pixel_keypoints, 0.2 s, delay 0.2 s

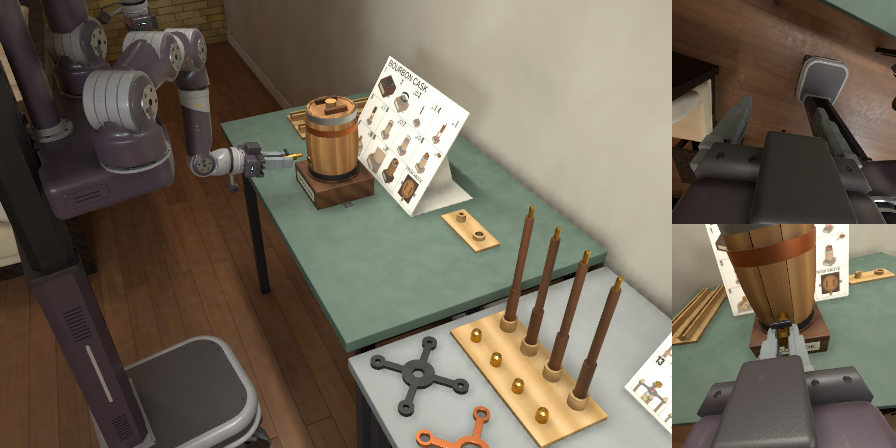R -131 -168 1523, 90 -6 43, 39 54 -75, 17. L -521 -454 1592, 4 81 59, 52 49 -70, 88. Base. Camera 1684, -4 -80 -60

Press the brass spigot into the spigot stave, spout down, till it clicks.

R408409505450405500453410508 L301187500317262500306245500 B500500500
